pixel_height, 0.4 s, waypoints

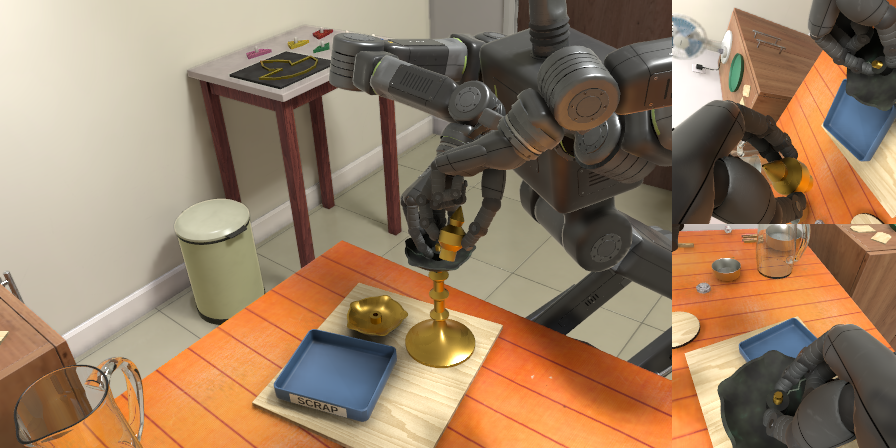R 97 560 798, 10 87 -49, -98 0 -20, 5, tips 16 32 123, 16 62 125, 7 43 66, -10 40 59, -21 40 54. L 101 448 667, -30 88 -36, 76 0 -65, 26, tips 14 -27 124, 24 -68 125, 7 -68 125, -10 -43 56, -22 -42 51. Base. Camera 758, -5 53 85, 99 10 0

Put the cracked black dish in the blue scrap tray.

R437242207500500500495t501514496i501486495m500501498r500501497l500501498 L453232310500500500485t501486496i499508498m499505498r500501500l501501500 B500500500
